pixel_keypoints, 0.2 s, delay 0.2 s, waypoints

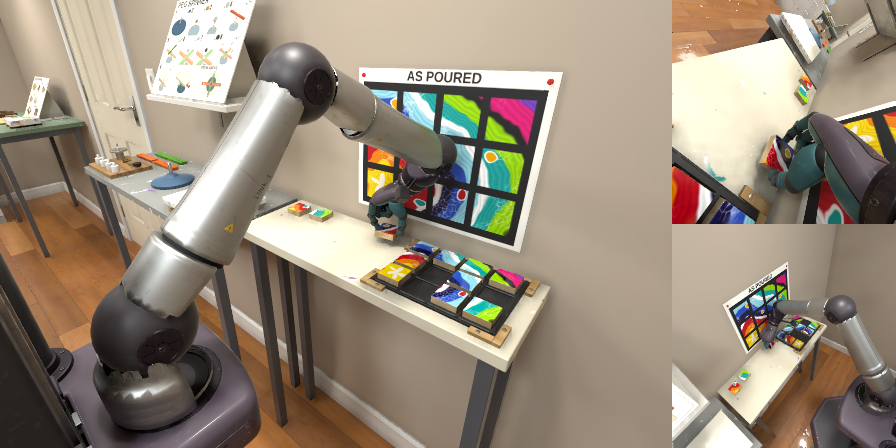R 127 10 874, 15 79 59, -83 -23 52, 29, tips 15 16 124, 15 76 125, 7 44 66, -10 40 59, -21 40 54. Base. Camera 437, -2 -89 -45

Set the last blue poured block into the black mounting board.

R551430460563501457552494457t501514498i501486498m500501496r500501497l500501499 B500499500
